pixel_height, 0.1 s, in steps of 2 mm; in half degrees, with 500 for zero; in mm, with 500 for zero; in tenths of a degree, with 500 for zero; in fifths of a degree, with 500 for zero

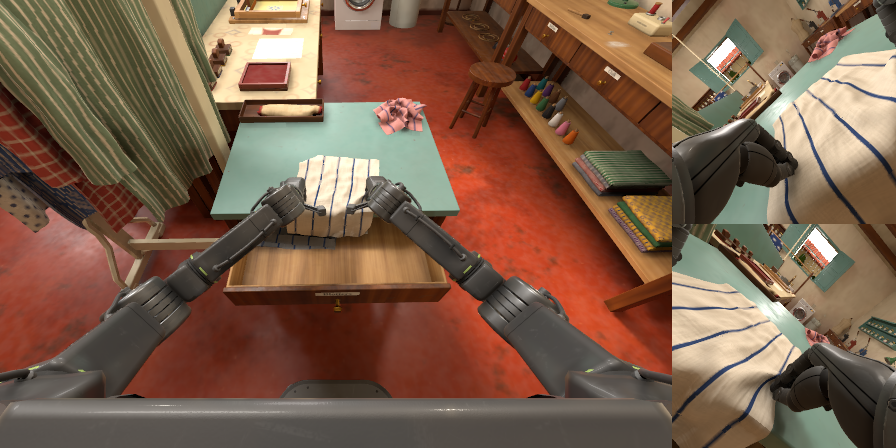R 96 566 490, 0 97 25, -1 -25 97, 0, tips 13 36 104, 20 41 105, 6 40 105, -8 36 47, -18 35 43. L -97 567 488, 0 96 27, 1 27 -96, 0, tips 12 -38 103, 20 -40 105, 5 -42 105, -8 -36 47, -19 -36 43. Base. Head 0 54. Camera 1380, 0 81 58, 100 0 0

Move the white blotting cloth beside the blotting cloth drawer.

R369198406500500500500t501510496i498494498m499495498r500500501l500500500 L301199405500500500500t501493497i499505498m500504498r500500501l500500500 B500500500 E501500
